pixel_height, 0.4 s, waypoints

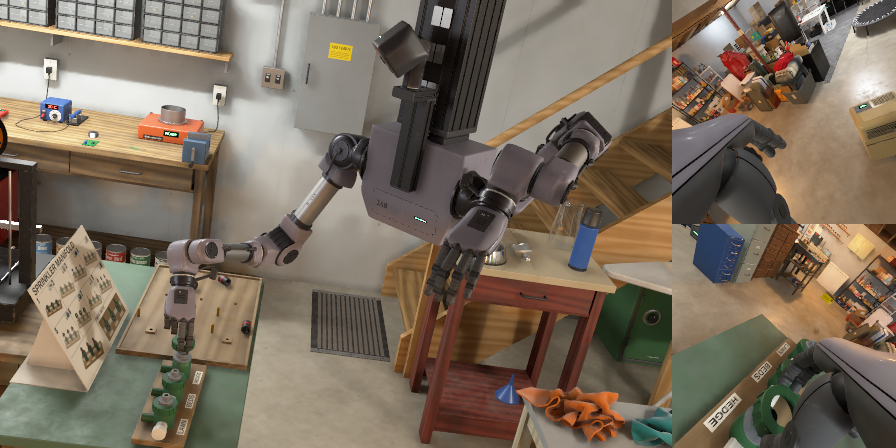R -231 1022 1682, 0 100 0, 19 0 -98, 50, tips 15 14 124, 23 79 125, 5 80 125, -12 43 55, -28 40 51. L 284 514 1147, 0 100 0, 63 0 78, 96, tips 15 12 123, 26 -105 124, 5 -106 125, -16 -106 122, -40 -102 103. Base. Camera 1148, 6 36 93, 99 -16 0

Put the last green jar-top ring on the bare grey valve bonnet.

R183348097500500500486t502522496i499489499m500487497r500500500l500500500 L452282634
